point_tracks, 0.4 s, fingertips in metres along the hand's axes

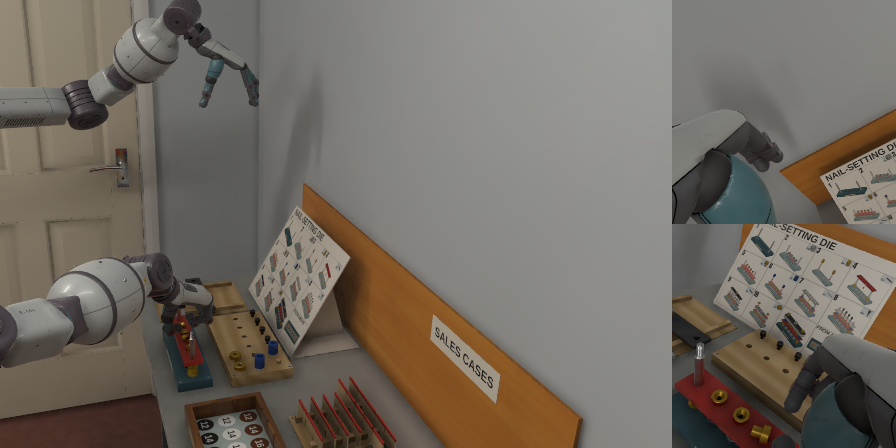R -353 252 1565, -16 83 53, 79 -21 58, 14, tips 24 34 133, 26 82 136, 9 55 93. L -293 -338 1798, -5 94 34, -89 11 -44, 119, tips 22 14 152, 30 -130 154, 6 -130 154. Base. Camera 888, 5 -94 -34
0: (189.5, 289.4, 1.501)
1: (180.6, 330.8, 1.555)
2: (193.6, 326.4, 1.575)
3 thumb: (0.024, 0.034, 0.133)
4 index: (0.026, 0.082, 0.136)
5 middle: (0.009, 0.055, 0.093)
10: (227.8, 54.7, 1.758)
11: (203.4, 100.4, 1.768)
12: (252.2, 98.9, 1.828)
13 thumb: (0.022, 0.014, 0.152)
14 index: (0.030, -0.130, 0.154)
15 middle: (0.006, -0.130, 0.154)
base: (0.000, 0.000, 0.000)

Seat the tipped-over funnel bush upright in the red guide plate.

0: (192.4, 294.9, 1.507)
1: (178.9, 328.8, 1.575)
2: (191.8, 324.5, 1.594)
5 middle: (0.009, 0.054, 0.092)
10: (227.8, 54.6, 1.758)
11: (203.3, 100.4, 1.768)
12: (252.2, 98.8, 1.828)
